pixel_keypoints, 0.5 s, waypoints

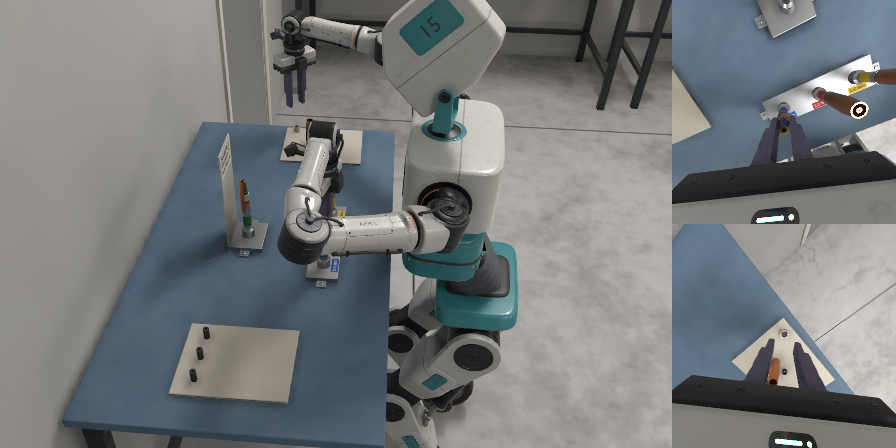R -128 -393 2180, -1 79 62, 79 -37 49, 35. L -31 9 1652, -1 78 62, 35 -58 73, 19. Base. Camera 2008, 1 -78 -62

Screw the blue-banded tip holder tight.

R458263500 L486444500495501496478508504 B500500500
